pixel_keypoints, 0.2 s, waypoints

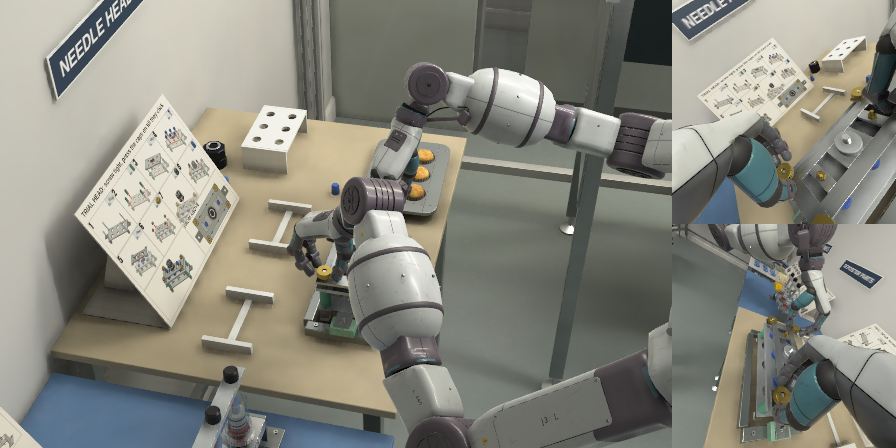R 116 -41 1942, 0 76 65, -66 49 -57, 30, tips 21 34 154, 33 83 155, 9 84 155. L -21 83 1799, 2 76 64, 85 32 -42, 30, tips 22 -33 154, 34 -84 155, 9 -84 155. Base. Camera 1349, -3 -77 -64

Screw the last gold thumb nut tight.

R558397500561462497550474502t500505500i500491500m500489500 L487492501496570502481561498t500494500i500510500m500509500 B500500500
